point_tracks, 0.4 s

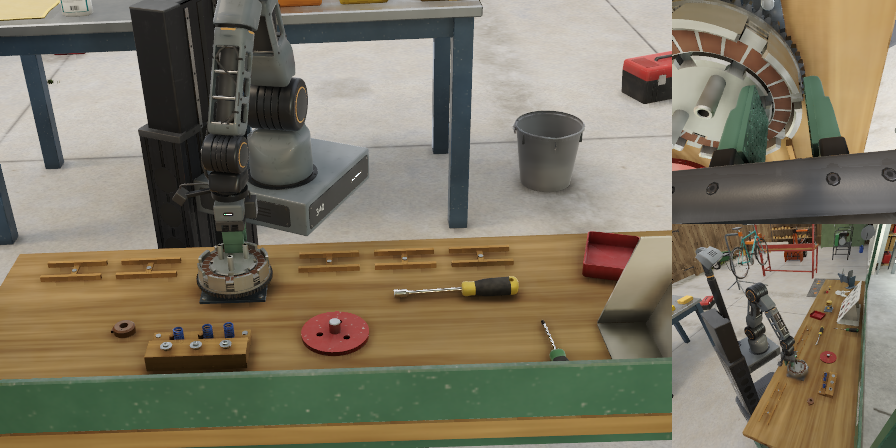R -196 33 1734, 4 87 49, 0 -49 87, 31. Base. Camera 1740, -4 -87 -49
0: (228.2, 185.3, 1.675)
1: (233.2, 246.9, 1.712)
2: (235.8, 233.6, 1.756)
base: (0.000, 0.000, 0.000)

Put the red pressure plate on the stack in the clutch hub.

0: (227.2, 174.5, 1.663)
1: (232.1, 236.8, 1.700)
2: (234.8, 223.7, 1.744)
